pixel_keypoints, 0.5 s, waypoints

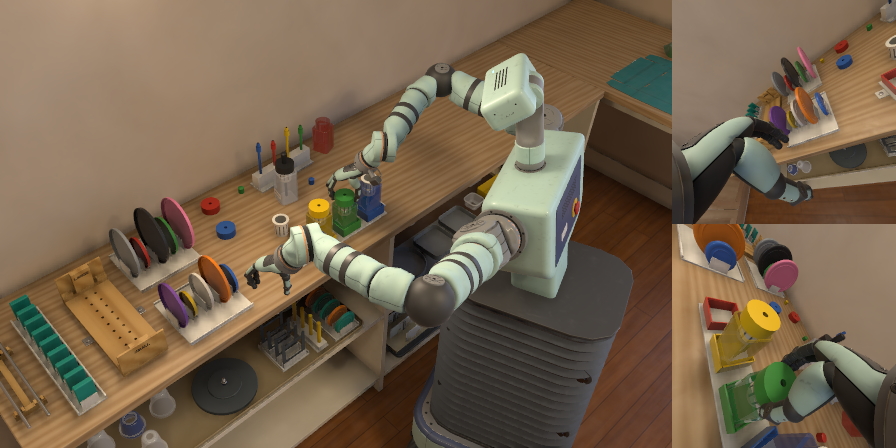R 24 -73 1913, 0 74 67, -96 -18 20, 48, tips 12 9 104, 20 69 105, 6 70 105. L -144 138 1558, 0 73 68, 94 23 -25, 60, tips 13 -3 104, 20 -75 105, 6 -76 105. Base. Camera 1361, 0 -73 -68

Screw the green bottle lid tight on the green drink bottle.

R508406499512467494504450505t504519497i499489499m500490498 L431534500452599499417585500t500500500i500500500m500499500 B500500500
